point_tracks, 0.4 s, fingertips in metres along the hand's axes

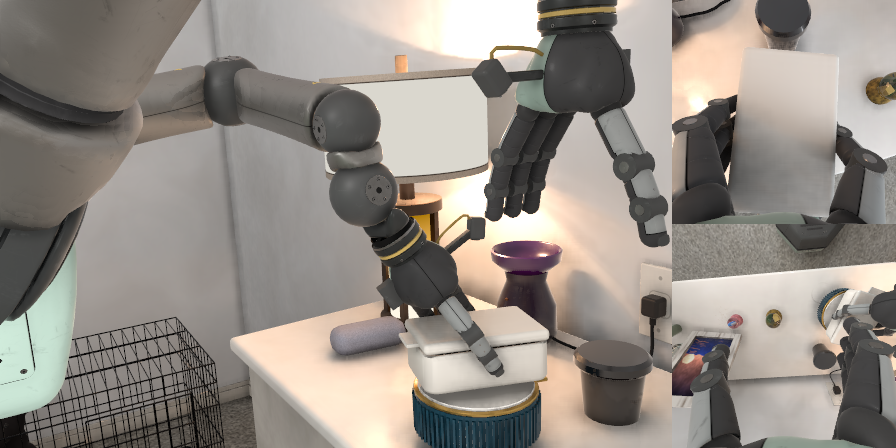R 202 -11 559, 7 97 21, -48 -16 87, 126, tips 0 -75 145, 23 74 147, 0 74 147, -23 74 147. L 167 145 797, 58 77 25, 15 20 -97, 89, tips 0 55 145, 23 -52 147, 0 -52 147, -23 -52 147. Camera 1296, -7 -98 -21
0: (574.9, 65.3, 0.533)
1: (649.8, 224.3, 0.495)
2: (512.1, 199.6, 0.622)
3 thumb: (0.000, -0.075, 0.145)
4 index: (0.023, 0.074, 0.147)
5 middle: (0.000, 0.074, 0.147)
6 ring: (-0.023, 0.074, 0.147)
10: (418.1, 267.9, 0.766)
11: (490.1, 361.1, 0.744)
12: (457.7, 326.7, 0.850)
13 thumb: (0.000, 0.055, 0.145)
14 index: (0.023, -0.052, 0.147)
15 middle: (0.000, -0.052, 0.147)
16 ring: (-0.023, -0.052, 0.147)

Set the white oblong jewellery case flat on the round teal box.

0: (574.3, 65.2, 0.533)
1: (649.4, 223.9, 0.495)
2: (511.8, 199.6, 0.622)
10: (418.5, 276.4, 0.769)
11: (487.9, 366.9, 0.753)
12: (459.9, 336.3, 0.845)
13 thumb: (0.000, 0.033, 0.145)
14 index: (0.023, -0.038, 0.147)
15 middle: (0.000, -0.038, 0.147)
16 ring: (-0.023, -0.038, 0.147)
